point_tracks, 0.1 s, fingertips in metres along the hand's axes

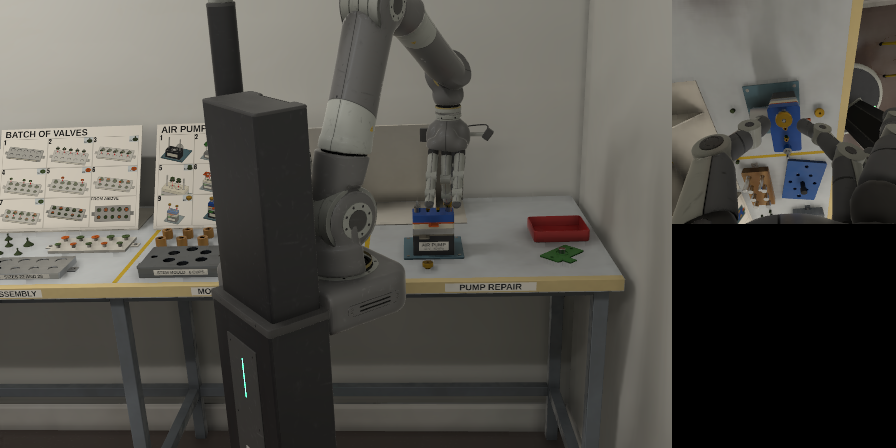R 266 -77 1858, 5 94 33, -23 33 -91, 35, tips 0 -30 176, 30 124 157, 0 28 178, -30 122 159. Base. Camera 1521, -5 -94 -33
0: (447.2, 140.5, 1.818)
1: (448.6, 186.8, 1.883)
2: (446.2, 193.7, 1.832)
3 thumb: (0.000, -0.030, 0.176)
4 index: (0.030, 0.124, 0.157)
5 middle: (0.000, 0.028, 0.178)
6 ring: (-0.030, 0.122, 0.159)
base: (0.000, 0.000, 0.000)

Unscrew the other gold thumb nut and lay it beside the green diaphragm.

0: (447.0, 145.3, 1.821)
1: (448.4, 191.2, 1.886)
2: (446.1, 198.3, 1.836)
4 index: (0.030, 0.124, 0.158)
6 ring: (-0.030, 0.126, 0.155)
